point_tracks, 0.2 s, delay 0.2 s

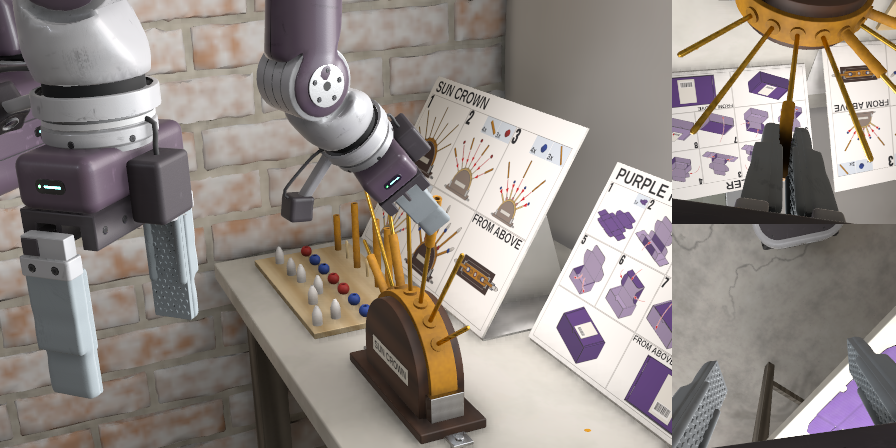R -125 66 557, 5 94 34, 38 -33 86, 94. L 95 -11 944, 55 52 65, -33 -58 74, 10. Base. Camera 1317, -5 -94 -34
0: (101.4, 139.5, 0.516)
1: (68.9, 376.4, 0.508)
2: (177.9, 294.4, 0.606)
10: (365.5, 145.7, 0.866)
11: (421.9, 204.4, 0.956)
12: (433.8, 221.1, 0.933)
base: (0.000, 0.000, 0.000)

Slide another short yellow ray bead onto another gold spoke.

0: (101.3, 139.5, 0.517)
1: (69.1, 376.3, 0.508)
2: (178.0, 294.3, 0.606)
10: (362.8, 175.9, 0.886)
11: (418.9, 231.5, 0.974)
12: (429.4, 246.8, 0.953)
